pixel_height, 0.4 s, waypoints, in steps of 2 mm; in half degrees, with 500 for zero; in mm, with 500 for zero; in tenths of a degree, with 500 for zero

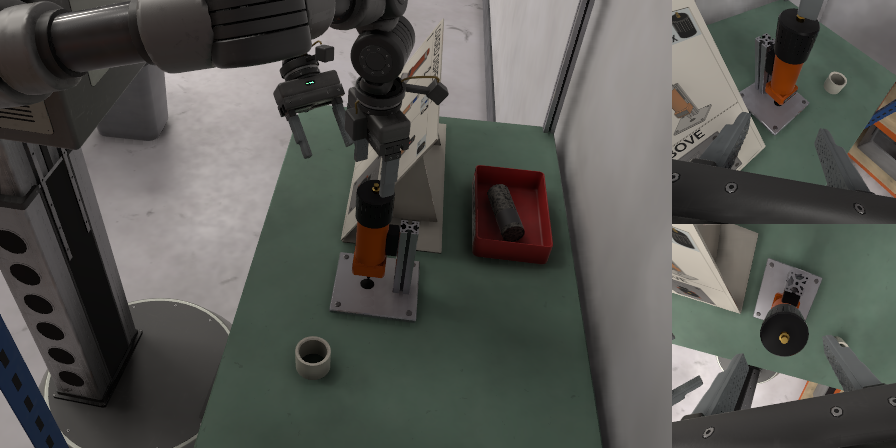R 73 653 793, 0 100 0, 40 0 -92, 80. L 2 715 936, 35 62 -70, -89 0 -45, 70. Base. Camera 1704, 2 70 72, 100 -2 0

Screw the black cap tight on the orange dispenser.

R362150546499516500500 L326144495
